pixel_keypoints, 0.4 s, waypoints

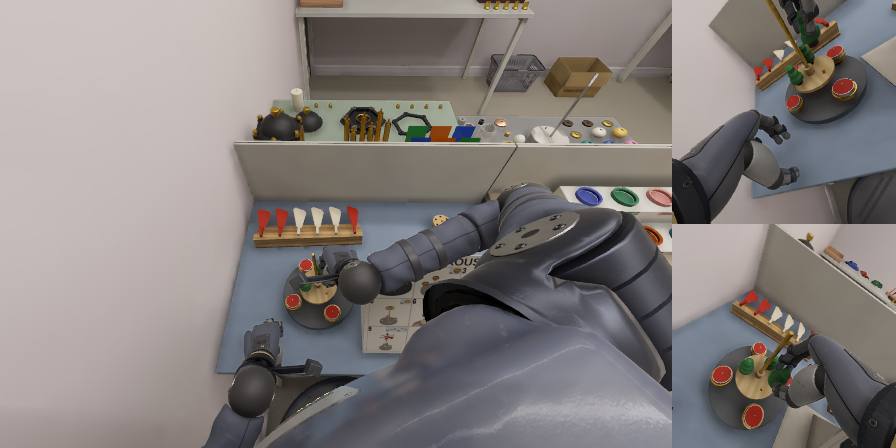R -21 127 695, -17 58 80, -12 -81 57, 17, tips 15 30 124, 24 61 125, 6 63 125, -10 43 56, -22 42 51. L -140 293 680, 0 57 82, 18 81 -56, 44, tips 15 -17 125, 24 -76 126, 6 -76 125, -10 -40 66, -22 -39 59. Base. Head -35 55. Camera 1575, 0 -57 -82

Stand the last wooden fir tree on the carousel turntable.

R498558547490596550490583537t501514496i499493498m500493498r500500500l500500500 L431663500442705497440659503t500500500i500500500m500499500r500500499l500500500 B500500500 E501500
